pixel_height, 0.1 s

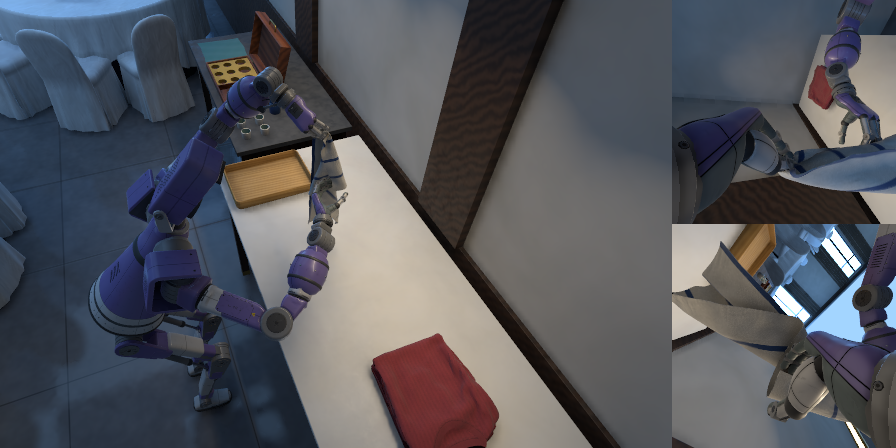R 44 1050 1089, 65 -14 75, -75 0 66, 54, tips 15 12 124, 21 81 125, 4 81 125, -12 81 121. L -14 836 1116, 66 71 25, -39 3 92, 0, tips 15 -40 125, 21 -52 126, 7 -51 126, -13 -47 122. Base. Camera 1416, 3 75 66, 100 -4 0

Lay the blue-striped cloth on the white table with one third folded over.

R336189366510500491499t500500500i500500500m500500499r500500500 L320133581t505456474i497526486m498514492r500500500 B500500500
